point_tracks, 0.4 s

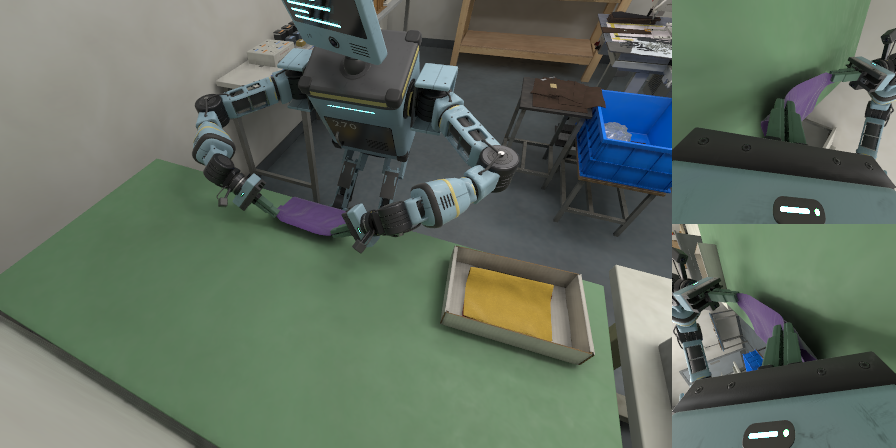R -194 -37 992, 76 62 19, -59 54 60, 3. L 1 25 925, -70 19 69, -47 -85 -24, 2. Base. Camera 751, -5 -68 -73
0: (241.9, 186.7, 0.969)
1: (274.9, 209.2, 0.986)
2: (271.5, 213.3, 0.999)
10: (366.7, 223.8, 0.841)
11: (333.4, 228.2, 0.922)
12: (337.1, 234.7, 0.927)
base: (0.000, 0.000, 0.000)

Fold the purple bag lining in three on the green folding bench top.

0: (232.6, 203.9, 0.942)
1: (266.0, 227.9, 0.962)
2: (262.2, 231.3, 0.980)
10: (356.3, 243.3, 0.817)
11: (324.2, 248.4, 0.899)
12: (329.5, 254.8, 0.907)
